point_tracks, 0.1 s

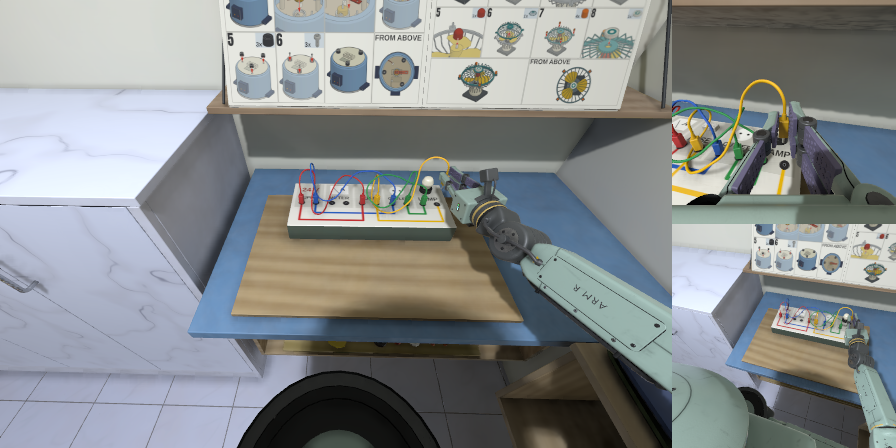R 276 -112 642, -15 -60 78, 99 -14 9, 12. Base. Camera 1348, 0 -70 -72
0: (476.2, 203.6, 0.548)
1: (442.0, 177.7, 0.641)
2: (454.2, 176.1, 0.643)
base: (0.000, 0.000, 0.000)

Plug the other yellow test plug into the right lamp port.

0: (468.2, 216.8, 0.572)
1: (441.5, 188.4, 0.665)
2: (449.2, 187.9, 0.666)
